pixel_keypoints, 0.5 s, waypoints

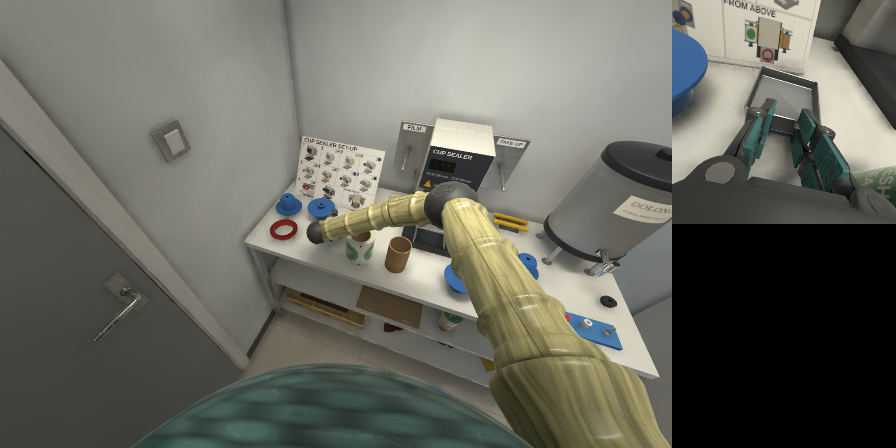R 50 12 1116, 51 -9 86, 80 43 -43, 32. Base. Camera 841, 0 -70 -72

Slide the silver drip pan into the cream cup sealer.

R496507501504498503516507498 B500500500
